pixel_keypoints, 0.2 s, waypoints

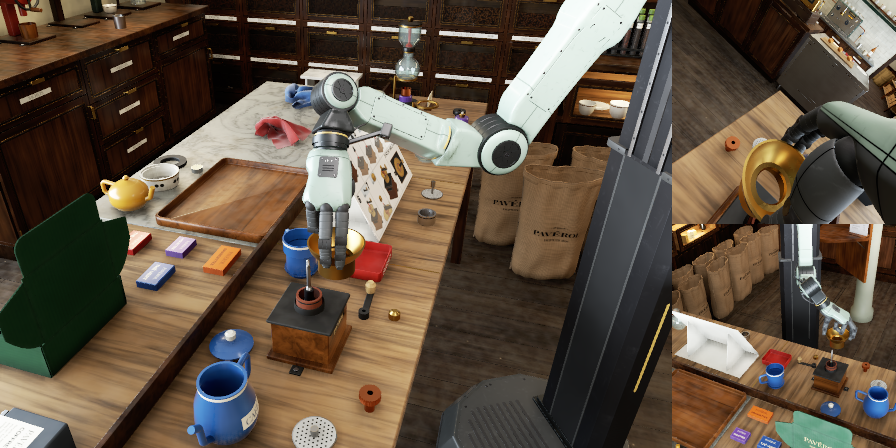R 2 32 1015, 0 86 52, -11 51 -85, 96, tips 20 -3 149, 31 112 150, 8 112 150, -13 51 67. Base. Camera 817, 0 -86 -52

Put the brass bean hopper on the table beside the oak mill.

R523472513526534505516581519t500517502i500491501m500493500r500500500 B500500500
